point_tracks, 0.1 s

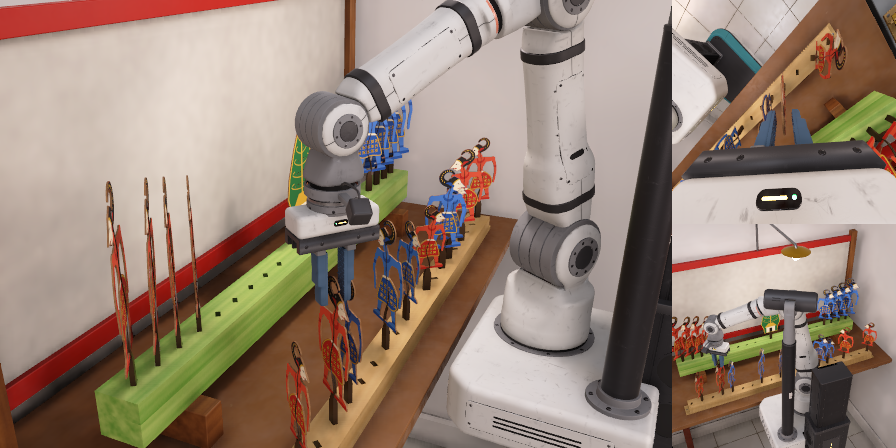R -4 89 900, 0 93 37, -90 17 -40, 22. Base. Camera 1468, 0 -93 -38
0: (331.3, 205.3, 0.856)
1: (346.2, 288.0, 0.909)
2: (317.4, 294.7, 0.892)
base: (0.000, 0.000, 0.000)

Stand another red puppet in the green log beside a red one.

0: (331.6, 215.1, 0.861)
1: (346.2, 296.9, 0.914)
2: (317.6, 303.6, 0.897)
